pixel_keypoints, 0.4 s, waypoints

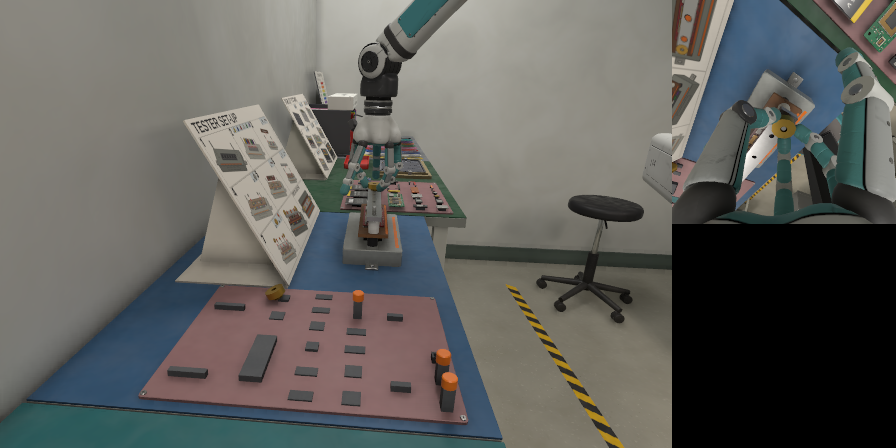R 86 -91 942, -1 95 32, 91 15 -39, 24, tips 0 -20 146, 89 -29 145, 12 16 146, -12 17 146, -96 -31 143. Camera 322, 2 -95 -32

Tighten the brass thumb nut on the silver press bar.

R540355499526436496549438501t500498500i500500500m501502500r499502500l503501501
